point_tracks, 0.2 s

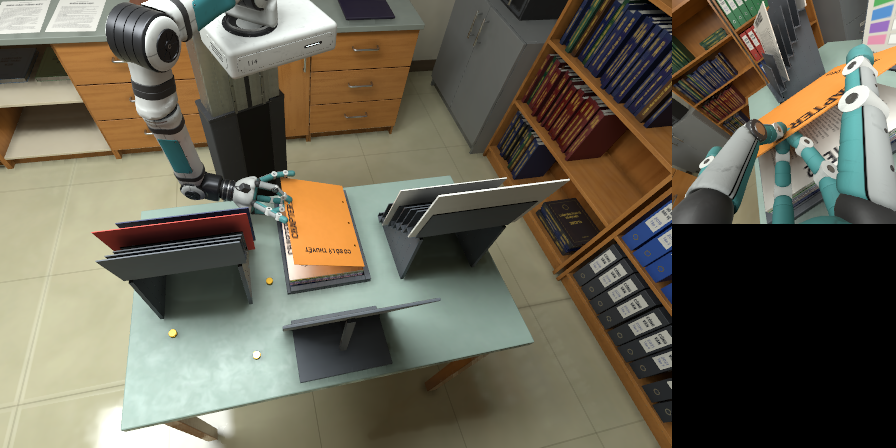R -141 -64 1062, 96 18 20, -27 63 73, 0, tips 0 -8 146, 100 -32 140, 6 5 146, -5 4 146, -89 -29 145. Base. Camera 978, 8 -57 -82
0: (243.7, 192.5, 1.038)
1: (286.6, 198.2, 1.055)
2: (285.4, 202.9, 1.069)
3: (0.000, -0.008, 0.146)
4: (0.100, -0.032, 0.140)
5: (0.006, 0.005, 0.146)
6: (-0.005, 0.004, 0.146)
7: (-0.089, -0.029, 0.145)
base: (0.000, 0.000, 0.000)

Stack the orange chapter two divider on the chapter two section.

0: (244.4, 193.2, 1.041)
1: (287.6, 197.4, 1.054)
2: (285.6, 205.0, 1.077)
3: (0.001, 0.013, 0.132)
4: (0.100, -0.032, 0.141)
5: (-0.009, -0.013, 0.129)
6: (0.008, -0.011, 0.132)
